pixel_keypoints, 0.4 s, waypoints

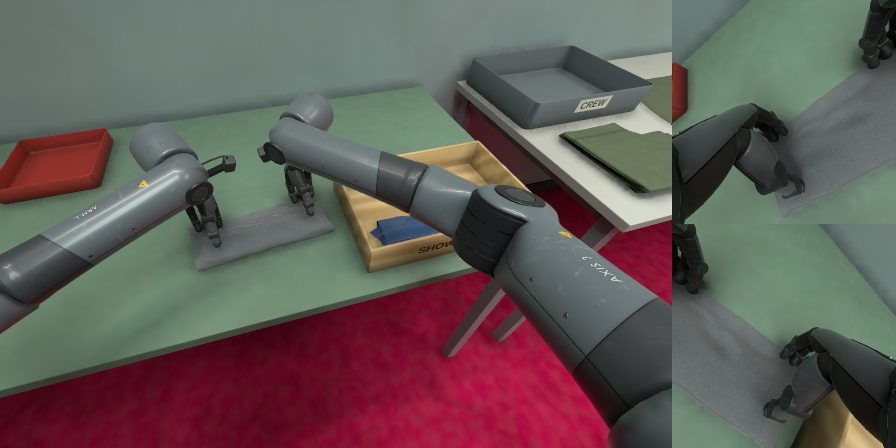R -74 -49 715, 15 87 47, -38 -39 84, 70, tips 17 4 124, 27 90 125, 6 90 124, -16 90 121. L -256 14 660, 16 87 47, 38 39 -84, 69, tips 17 -4 124, 27 -88 124, 6 -90 124, -16 -90 121. Base. Head 0 49. Camera 536, 0 -66 -75

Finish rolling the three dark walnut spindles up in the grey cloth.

R455388509472475505460454512t500500500i500503500m500500500r500501500 L357425512380518508377492515t500500500i500497500m500500500r500500500 B500500500 E500500
